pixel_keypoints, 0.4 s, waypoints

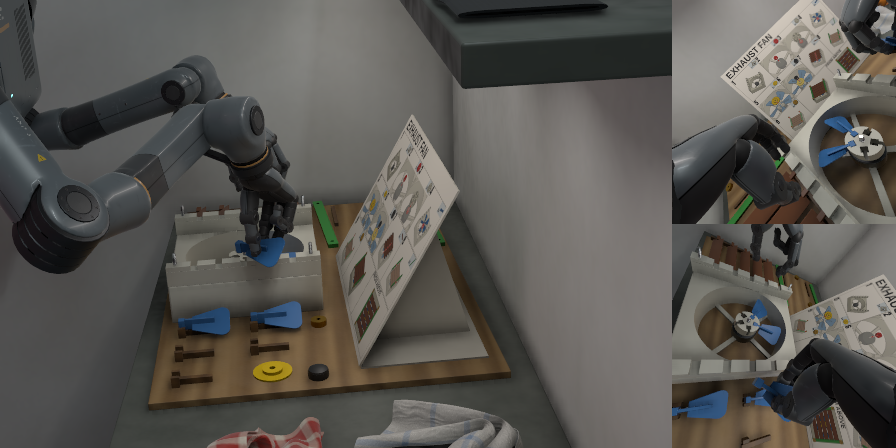R -115 34 1578, -6 99 13, 54 -8 84, 4, tips 16 30 123, 24 51 124, 6 51 124, -14 42 56. L -145 -74 1834, 6 93 36, -98 -2 20, 43, tips 17 -17 124, 26 -77 125, 6 -77 124, -13 -40 67. Base. Camera 741, -5 -93 -36

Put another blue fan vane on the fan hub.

R436388542410490550422493541t501511497i500496499m500497499r500500500 L414344500402438501439439500t499500500i500500500m500500500r500500500 B500500500
